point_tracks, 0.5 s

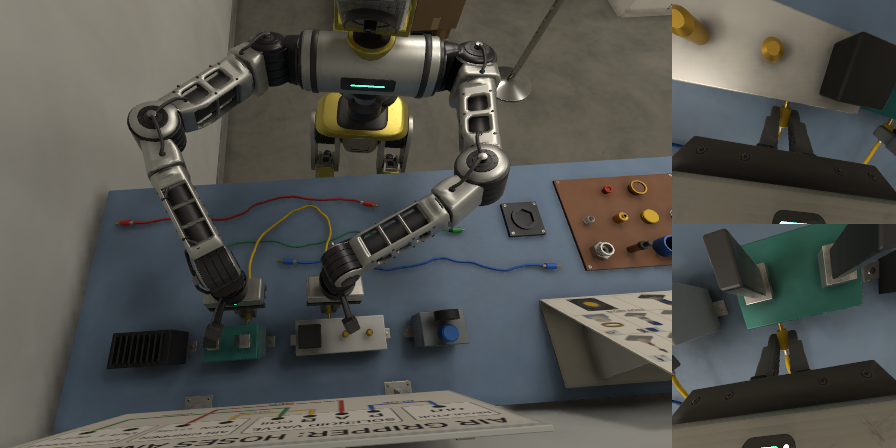R -198 198 712, 2 58 82, -100 6 -2, 14. L -16 188 717, -13 56 82, -99 0 -16, 13. Base. Camera 1670, -1 -38 -93
0: (231.8, 289.1, 0.614)
1: (254.5, 310.2, 0.712)
2: (239.6, 311.3, 0.712)
10: (334.6, 284.4, 0.619)
11: (320.5, 306.2, 0.714)
12: (335.1, 305.5, 0.719)
base: (0.000, 0.000, 0.000)

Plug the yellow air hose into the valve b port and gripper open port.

0: (232.3, 299.6, 0.608)
1: (251.7, 321.0, 0.704)
2: (242.7, 321.6, 0.704)
10: (335.5, 294.9, 0.612)
11: (323.8, 316.5, 0.706)
12: (332.6, 316.1, 0.709)
base: (-0.001, 0.000, -0.001)
